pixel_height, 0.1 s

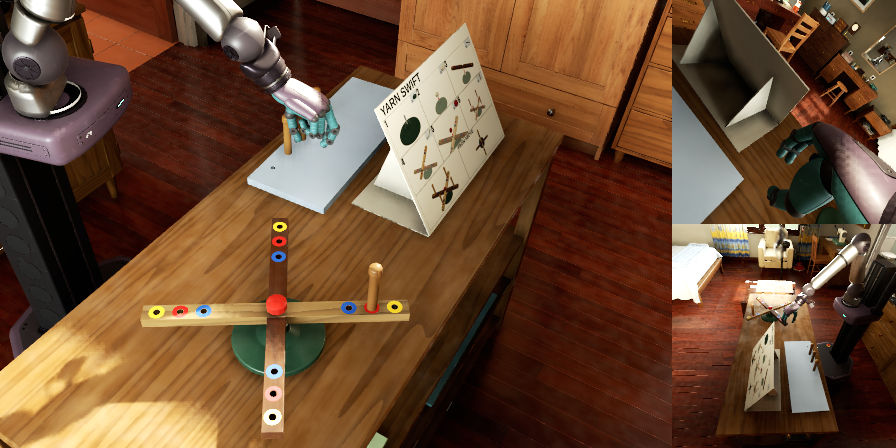R -35 777 1050, 2 100 -1, 98 -3 -18, 38, tips 15 20 124, 24 74 126, 6 73 126, -10 40 66, -21 40 59. Camera 979, 1 69 72, 100 -2 0

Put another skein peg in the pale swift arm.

R300119194501482501499t500500500m500500500r500500499l500500499
